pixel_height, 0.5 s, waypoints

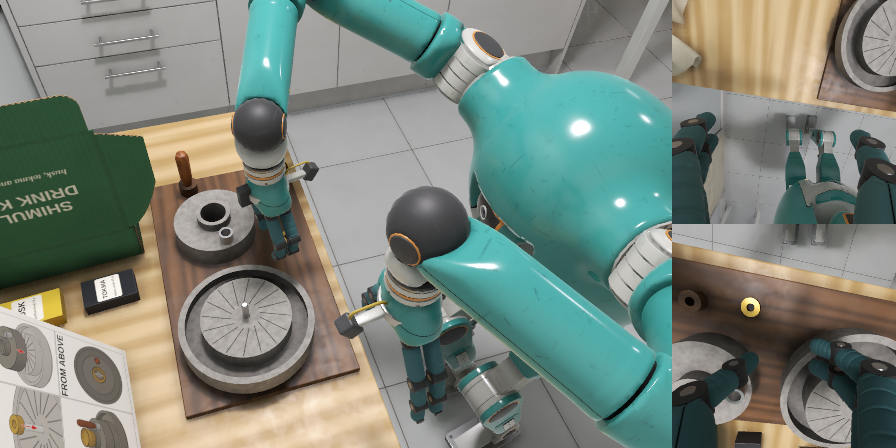R -75 780 607, 3 100 -2, 51 -4 -86, 49, tips 0 -34 145, 12 33 147, -12 32 146. L 94 641 330, 0 100 0, -40 0 91, 126, tips 0 75 145, 12 -74 147, -12 -74 147. Base. Camera 877, 3 77 63, 100 -4 0

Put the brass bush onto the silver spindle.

R285224055502496503501t500500500i500500500m500500500 L396351236 B500500500
